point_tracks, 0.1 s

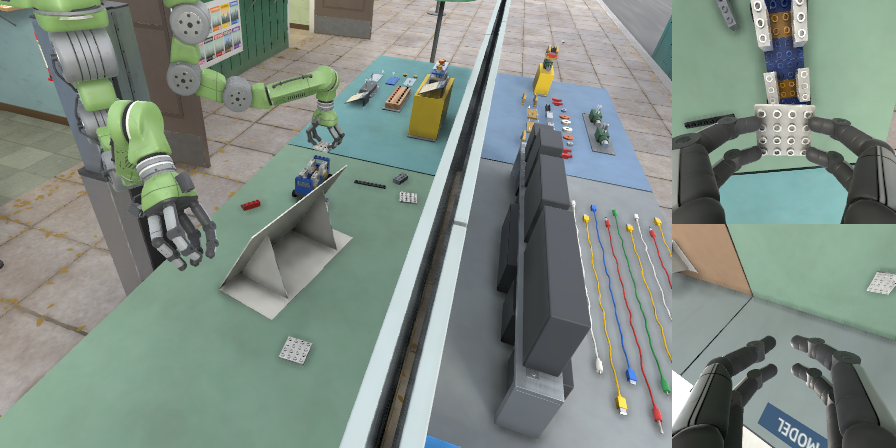R -241 55 711, 42 91 -5, 34 -11 94, 16, tips 18 -16 147, 18 16 147, -18 16 146, -18 -16 146. L -44 -300 1587, -4 79 62, -88 -32 35, 46, tips 19 32 134, 18 -31 132, -18 -32 132, -18 32 133. Base. Camera 880, 5 -79 -61
0: (166.0, 191.9, 0.716)
1: (186.9, 257.2, 0.694)
2: (200.6, 253.4, 0.727)
3: (0.018, -0.016, 0.147)
4: (0.018, 0.016, 0.147)
5: (-0.018, 0.016, 0.146)
6: (-0.018, -0.016, 0.146)
10: (324.3, 114.7, 1.513)
11: (315.9, 142.3, 1.599)
12: (331.1, 146.7, 1.576)
13: (0.019, 0.032, 0.134)
14: (0.018, -0.031, 0.132)
15: (-0.018, -0.032, 0.132)
16: (-0.018, 0.032, 0.133)
base: (0.000, 0.000, 0.000)

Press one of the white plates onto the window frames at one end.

0: (166.0, 191.9, 0.716)
1: (187.0, 257.2, 0.694)
2: (200.7, 253.4, 0.728)
5: (-0.018, 0.017, 0.147)
6: (-0.018, -0.016, 0.147)
10: (320.4, 121.9, 1.518)
11: (313.5, 149.9, 1.598)
12: (325.8, 152.7, 1.585)
13: (0.019, 0.021, 0.129)
14: (0.018, -0.016, 0.127)
15: (-0.018, -0.015, 0.126)
16: (-0.018, 0.015, 0.126)
